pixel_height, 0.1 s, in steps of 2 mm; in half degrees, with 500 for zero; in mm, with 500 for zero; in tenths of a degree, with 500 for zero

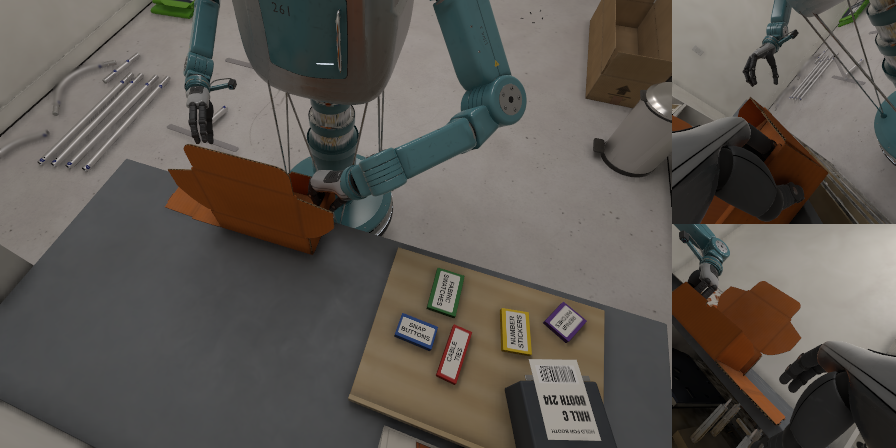R -351 707 704, 9 67 -73, 9 -74 -67, 70, tips 15 4 124, 21 89 125, 4 89 125. L -39 704 487, -11 99 -2, 88 9 -47, 3, tips 17 -35 123, 22 -54 125, 7 -52 124. Base. Camera 1499, -2 85 53, 100 3 0

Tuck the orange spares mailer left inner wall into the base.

R205137396500500500499t500500500i500500500m500500500 L331205398500500500497t504464480i497523488m498513492
